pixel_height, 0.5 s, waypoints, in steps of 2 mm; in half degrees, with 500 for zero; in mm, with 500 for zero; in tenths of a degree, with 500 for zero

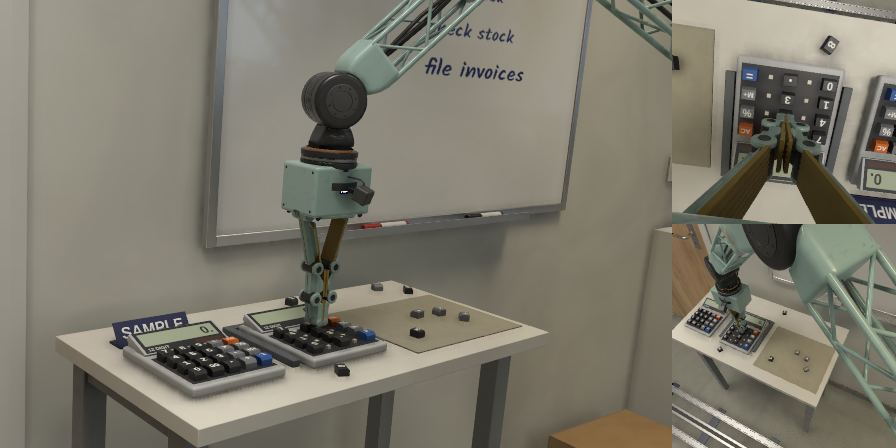R 0 390 1302, 0 100 0, -74 0 -68, 0. Base. Camera 1248, 1 19 98, 100 -8 0

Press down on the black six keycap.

R318322419500500500500 B500500500
